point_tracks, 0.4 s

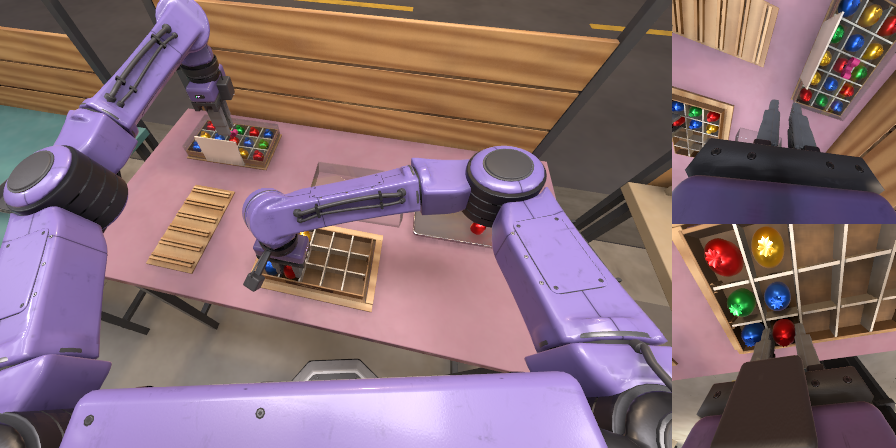R -102 98 614, 0 53 85, 98 18 -12, 32. L -264 -232 656, 0 53 85, 4 -85 53, 17. Base. Head -2 58. Camera 1464, 0 -53 -85
0: (279.7, 241.3, 0.513)
1: (277.9, 264.7, 0.617)
2: (300.1, 269.4, 0.611)
10: (203.5, 75.5, 0.554)
11: (225.8, 120.2, 0.665)
12: (221.8, 130.5, 0.646)
base: (0.000, 0.000, 0.000)
head: (-0.035, 1.011)

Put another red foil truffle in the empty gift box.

0: (280.2, 241.1, 0.513)
1: (275.1, 263.9, 0.618)
2: (303.8, 269.9, 0.611)
10: (203.3, 75.2, 0.553)
11: (225.6, 119.9, 0.665)
12: (221.6, 130.3, 0.645)
head: (-0.034, 1.010)
